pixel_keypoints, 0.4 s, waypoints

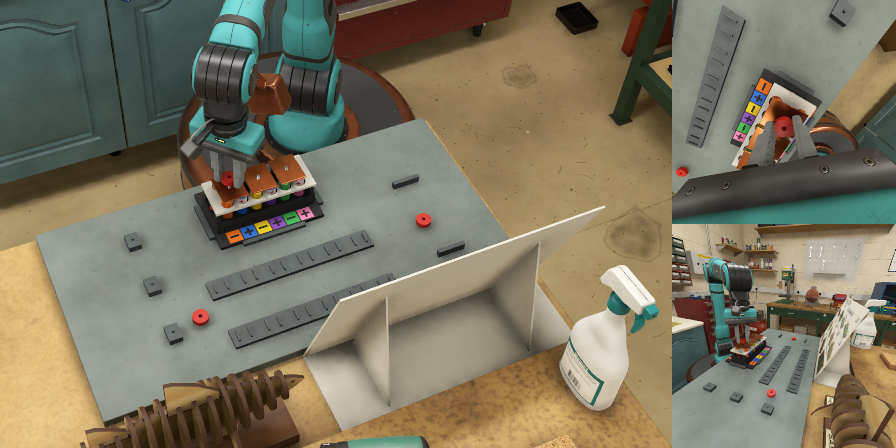R -176 -79 1737, -5 64 77, -92 -32 21, 25. Base. Camera 1411, 5 -64 -77

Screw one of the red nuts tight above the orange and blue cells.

R391355503399435504388429501 B500501500
